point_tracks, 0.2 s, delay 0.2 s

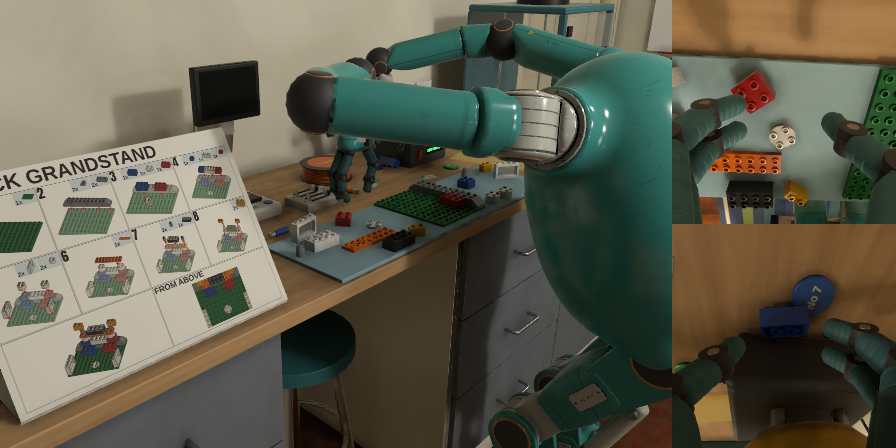R 138 -214 1678, 13 79 60, -85 -23 48, 59, tips 0 -39 145, 12 37 146, -12 37 146. L 40 -71 1306, 0 93 38, 70 -27 66, 57, tips 0 38 146, 12 -36 147, -12 -37 147. Base. Camera 494, 0 -93 -37
0: (382.7, 103.2, 1.606)
1: (399.5, 146.0, 1.660)
2: (373.7, 141.0, 1.697)
3: (0.000, -0.039, 0.145)
4: (0.012, 0.037, 0.146)
5: (-0.012, 0.037, 0.146)
10: (355.1, 132.7, 1.261)
11: (366.5, 184.6, 1.332)
12: (341.5, 193.3, 1.281)
13: (0.000, 0.038, 0.146)
14: (0.012, -0.036, 0.147)
15: (-0.012, -0.037, 0.147)
base: (0.000, 0.000, 0.000)

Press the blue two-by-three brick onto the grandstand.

0: (383.6, 116.5, 1.629)
1: (400.4, 158.2, 1.682)
2: (374.8, 152.9, 1.721)
5: (-0.012, 0.038, 0.147)
10: (355.2, 132.6, 1.261)
11: (366.5, 184.6, 1.333)
12: (341.6, 193.2, 1.281)
15: (-0.012, -0.036, 0.147)
